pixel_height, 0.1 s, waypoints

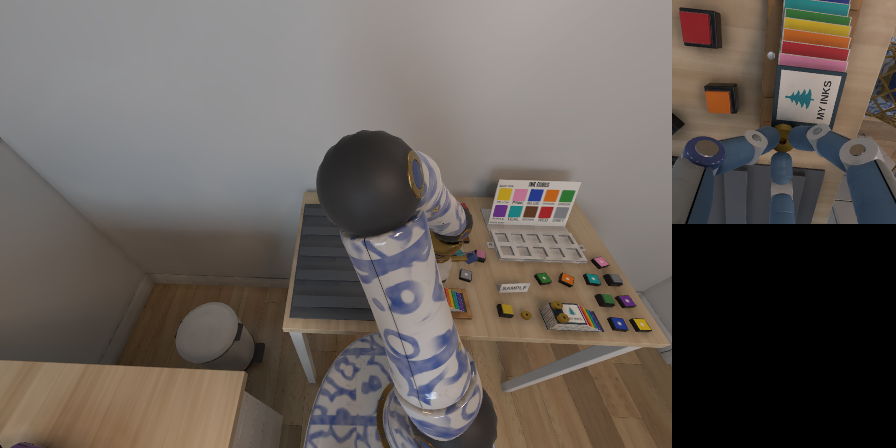R 216 661 333, 1 100 0, -43 1 -90, 12, tips 0 -13 146, 11 7 146, -15 6 148. Base. Camera 743, 0 78 63, 100 0 0

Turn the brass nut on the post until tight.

R420282088500489501520t500488500i510505500m495506498 B500500500
